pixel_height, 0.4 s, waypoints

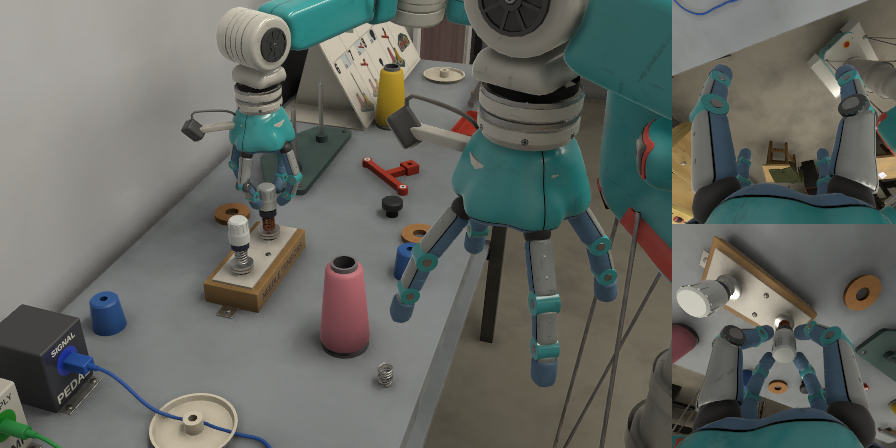R -102 493 885, 1 100 0, 49 -1 87, 34, tips 0 -24 123, 24 0 123, 0 24 123, -24 0 123. L 113 315 413, 0 100 0, -13 0 99, 126, tips 0 73 123, 73 0 123, 0 -73 123, -73 0 123. Base. Camera 599, -1 52 85, 100 1 0

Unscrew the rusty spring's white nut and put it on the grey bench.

R266192106500498500488t500507500i493500500m500493500r506500500 L504296283500500500500 B500500500
